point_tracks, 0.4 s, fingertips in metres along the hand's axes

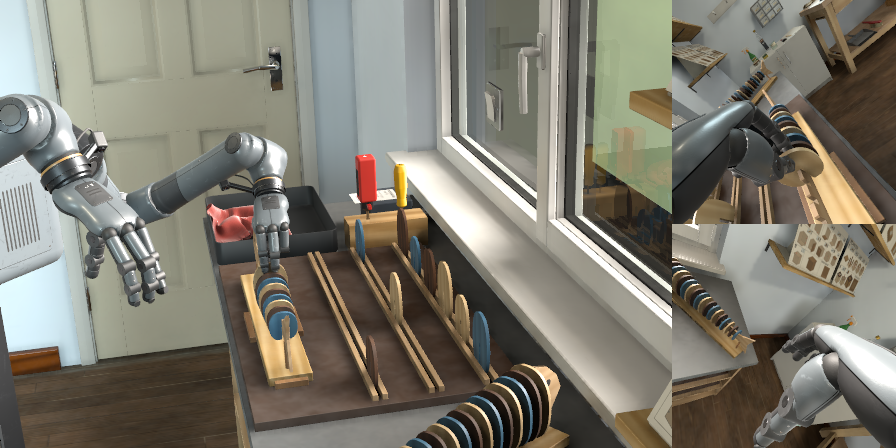R -276 70 1361, 5 94 34, 79 17 -58, 96, tips 17 -13 122, 29 106 123, 6 107 125, -18 107 121. L -131 79 2050, 7 98 19, -14 -18 97, 0, tips 16 -40 123, 24 -57 125, 6 -56 124, -13 -42 56. Base. Camera 1727, -5 -94 -34
0: (109.6, 189.2, 1.319)
1: (91.7, 268.5, 1.395)
2: (152.3, 286.6, 1.327)
3 thumb: (0.017, -0.013, 0.122)
4 index: (0.029, 0.106, 0.123)
5 middle: (0.006, 0.107, 0.125)
6 ring: (-0.018, 0.107, 0.121)
10: (262.5, 202.8, 2.027)
11: (267.1, 262.3, 2.060)
12: (267.9, 264.6, 2.040)
13 thumb: (0.016, -0.040, 0.123)
14 index: (0.024, -0.057, 0.125)
15 middle: (0.006, -0.056, 0.124)
16 ring: (-0.013, -0.042, 0.056)
base: (0.000, 0.000, 0.000)

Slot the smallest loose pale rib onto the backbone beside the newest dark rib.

0: (109.6, 189.1, 1.319)
1: (91.7, 268.4, 1.395)
2: (152.3, 286.5, 1.327)
10: (262.6, 202.3, 2.027)
11: (267.1, 261.5, 2.063)
12: (268.1, 264.4, 2.037)
13 thumb: (0.016, -0.036, 0.123)
14 index: (0.024, -0.061, 0.124)
15 middle: (0.006, -0.059, 0.124)
